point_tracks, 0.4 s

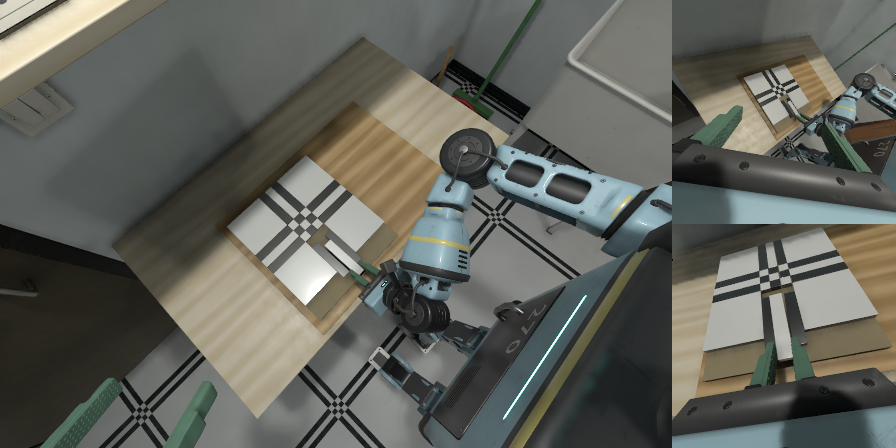R 55 112 747, -55 -29 78, 68 -69 23, 21. L -187 176 313, 17 -47 87, 97 -10 -24, 110. Base. Camera 806, -1 -32 -95
0: (392.0, 291.9, 0.653)
1: (352.0, 275.1, 0.742)
2: (363.2, 262.9, 0.752)
10: (31.3, 563.3, 0.209)
11: (207.3, 397.6, 0.297)
12: (102.6, 392.4, 0.328)
base: (0.000, 0.000, 0.000)

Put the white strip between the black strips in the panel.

0: (391.8, 293.8, 0.672)
1: (352.5, 274.3, 0.757)
2: (361.4, 264.6, 0.765)
10: (31.0, 563.6, 0.209)
11: (207.2, 397.7, 0.297)
12: (102.5, 392.6, 0.328)
